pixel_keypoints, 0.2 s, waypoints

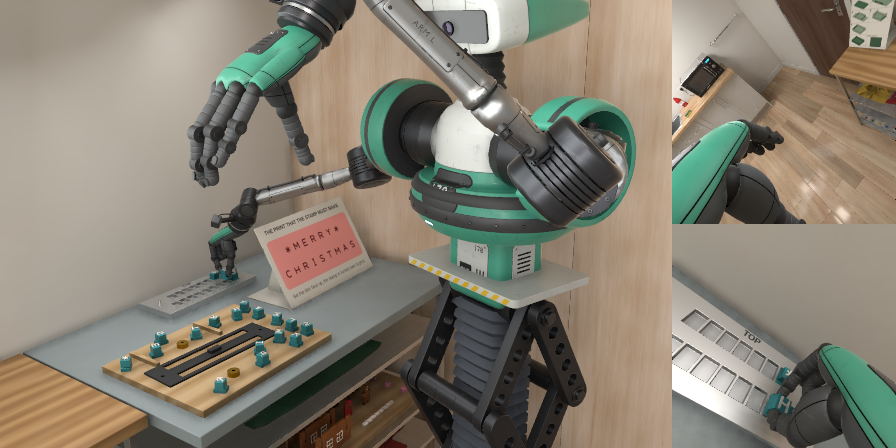R -298 124 1922, 6 96 27, -78 -12 61, 5, tips 16 33 124, 16 60 125, 7 45 62, -10 43 56, -22 41 51. L -82 -63 734, 3 95 30, 84 -19 51, 96, tips 15 12 123, 21 -106 124, 4 -106 125, -13 -107 122, -28 -104 102. Base. Camera 728, -3 -96 -29

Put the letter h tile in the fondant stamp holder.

R384506502391570504386568501t502516495i502486495r500499500l500500500 L411227500 B500500500
